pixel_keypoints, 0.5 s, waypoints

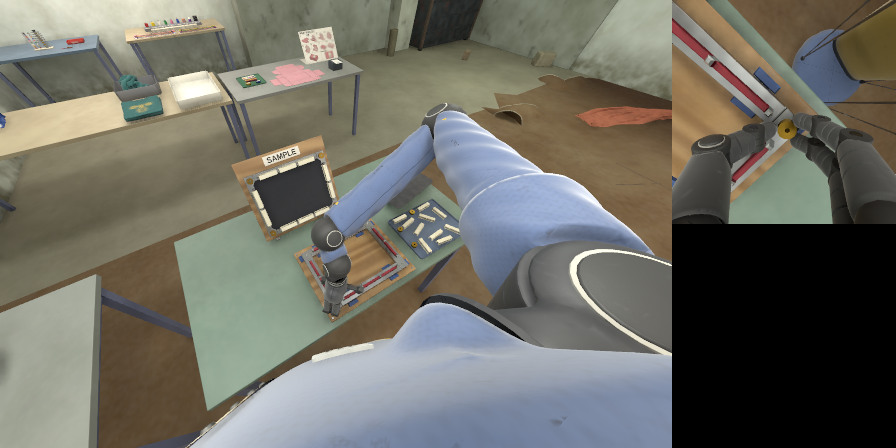R 0 280 816, -1 64 77, -31 73 -61, 19, tips 0 -22 175, 15 21 177, -15 20 177. Base. Camera 871, 0 -60 -80

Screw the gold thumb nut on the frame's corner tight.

R499592499502599512495628486t500483501i500517501m500518501 B500500500
